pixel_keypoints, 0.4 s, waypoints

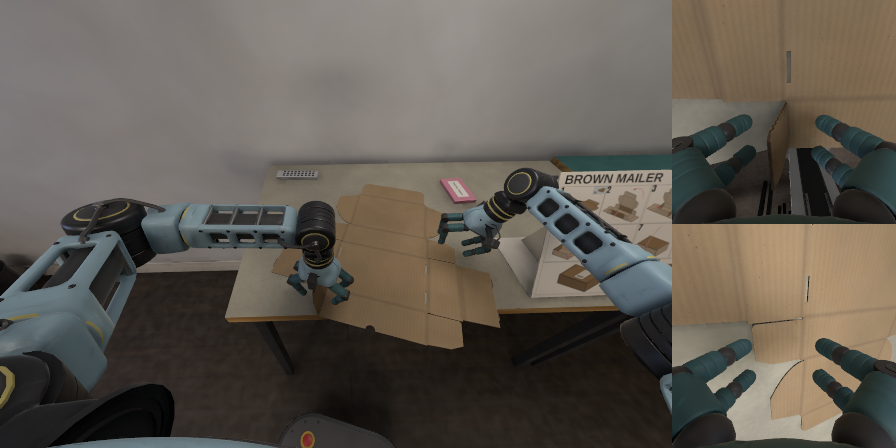R 312 52 645, -36 57 74, -90 -43 -10, 60, tips 19 -38 120, 19 38 120, -19 38 120, -19 -38 120. L -34 157 563, 0 69 73, 96 21 -20, 60, tips 19 38 120, 19 -38 120, -19 -38 120, -19 38 120. Base. Camera 552, 0 -69 -72

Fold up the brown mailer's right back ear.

Rt500500500i500501501m500500500r500500500 L490515438512575445474562448t500500500i500500500m500499499r500500500 B500500500
